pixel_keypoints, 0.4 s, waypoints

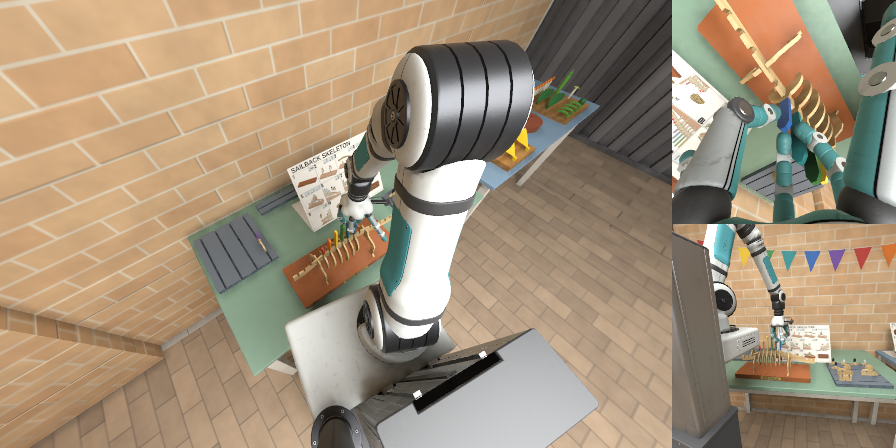R 63 -3 836, 0 55 83, -81 49 -32, 23, tips 0 -19 146, 112 -36 130, 12 16 147, -11 15 146, -109 -35 133. Base. Camera 913, 0 -56 -83

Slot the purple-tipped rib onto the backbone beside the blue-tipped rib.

R520464496521493494513500498t500500500i500500500m499499500r500500500l496499496 B500500500
